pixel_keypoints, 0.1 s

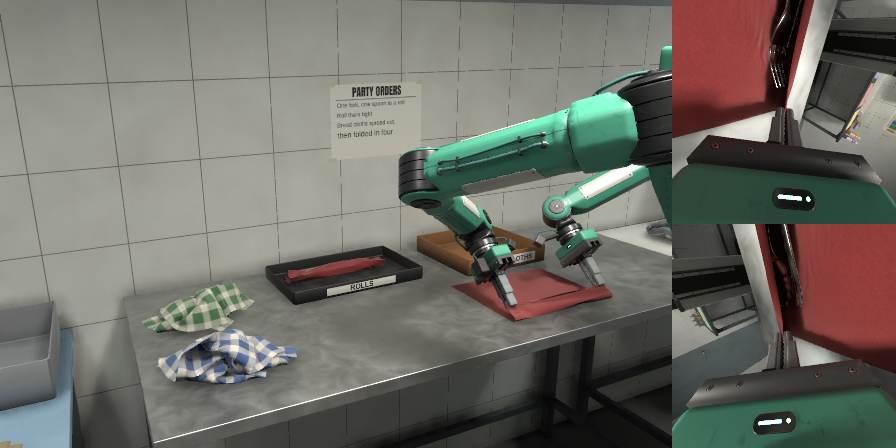R 645 143 1397, 32 84 -44, -27 53 81, 2. L 397 178 1294, 31 85 -43, 27 -51 -81, 2. Base. Camera 567, -3 -96 -27

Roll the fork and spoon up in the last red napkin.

R729530513760582505753592508 L644553516672612506666621509 B500500500
